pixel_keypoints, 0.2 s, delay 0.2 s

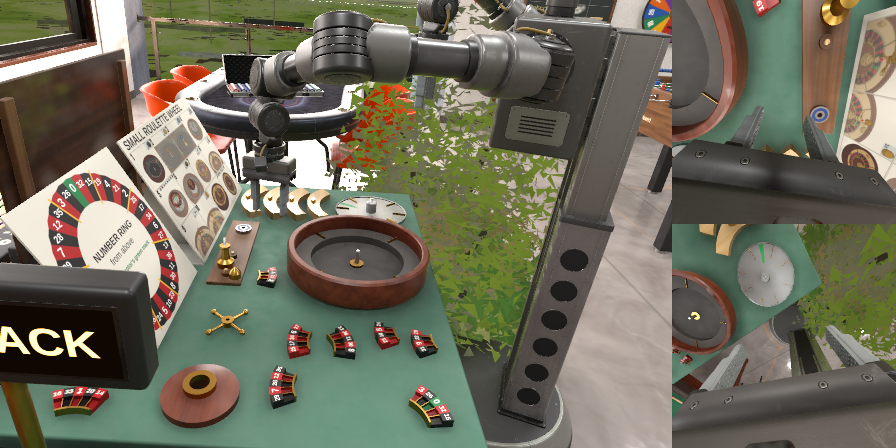R 219 -312 1180, -6 89 45, 37 -40 84, 110. L -152 -39 1092, -5 89 45, -95 -18 25, 56. Base. Camera 557, 6 -89 -45

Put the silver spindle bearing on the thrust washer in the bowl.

R594235500581318500592305500 L409400531395468528424476530
